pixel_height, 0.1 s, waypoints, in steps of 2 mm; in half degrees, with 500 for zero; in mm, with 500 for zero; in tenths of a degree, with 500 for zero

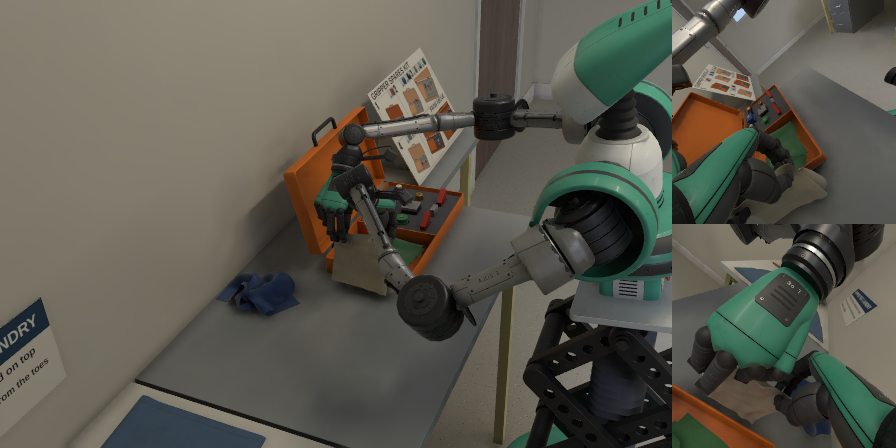R -42 895 1450, -1 100 -2, -42 -2 -91, 1, tips 16 41 123, 23 57 125, 6 57 125, -10 43 56, -22 42 51. L 49 896 1412, -1 100 -2, -44 -2 -90, 1, tips 16 -42 122, 24 -58 125, 7 -57 124, -10 -43 56, -22 -42 51. Base. Camera 1838, -3 51 86, 100 6 0

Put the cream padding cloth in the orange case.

R346232468503501498499t500512496i499494498m500493497r500500500l501499501 L386239468503499499499t501490496i499507497m499505497r500500500l501500501 B500500500
